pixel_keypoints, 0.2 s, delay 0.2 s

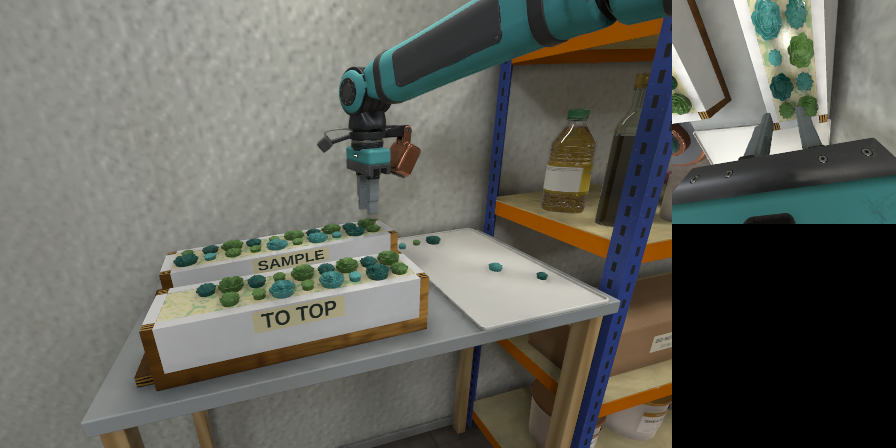R 67 -38 688, 5 95 32, -35 -29 89, 32. Camera 334, -5 -94 -33

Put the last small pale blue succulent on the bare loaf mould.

R555399592560482590549473585
